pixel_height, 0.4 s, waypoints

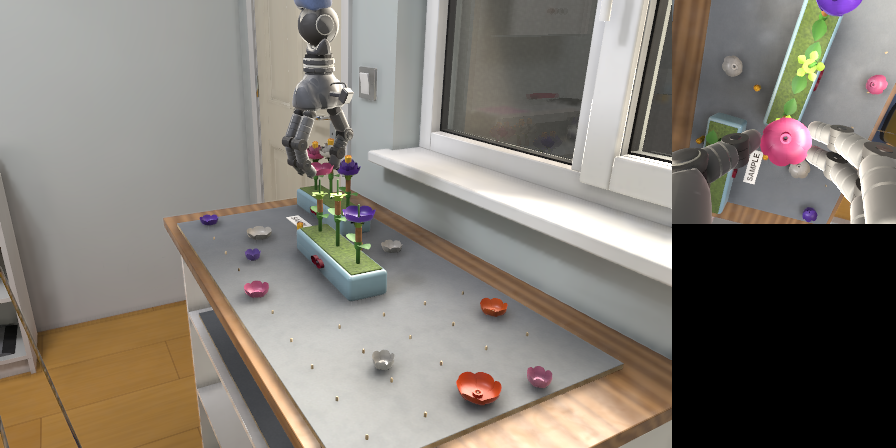R -32 259 1051, 0 100 1, -76 1 -65, 50, tips 0 -37 176, 15 36 178, -15 36 178. Base. Camera 469, 0 35 94, 100 0 0

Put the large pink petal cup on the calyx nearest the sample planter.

R320163207497498500485t500506499i500495499m500495499 B500500500
